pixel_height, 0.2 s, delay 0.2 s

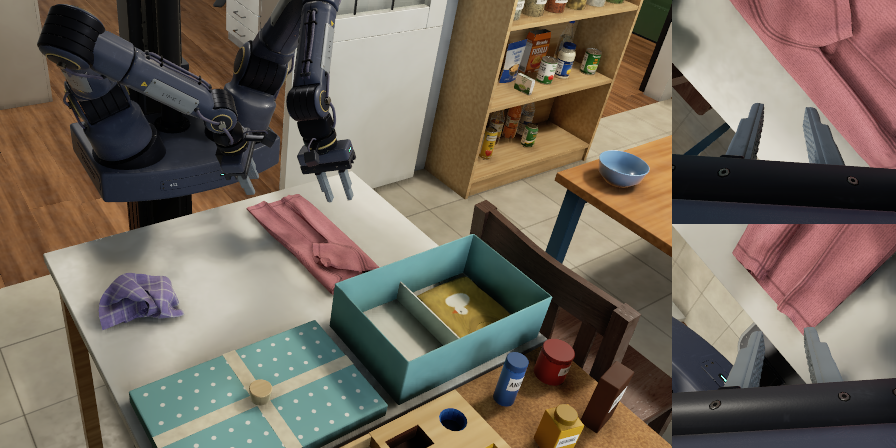R -106 861 1330, 29 91 28, -8 32 -94, 36. L 90 829 1261, 38 93 -4, -89 38 25, 36. Base. Camera 945, 6 58 81, 99 -10 0

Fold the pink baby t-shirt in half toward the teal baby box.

R249182080485478500505 L335182105500524511503 B500500500
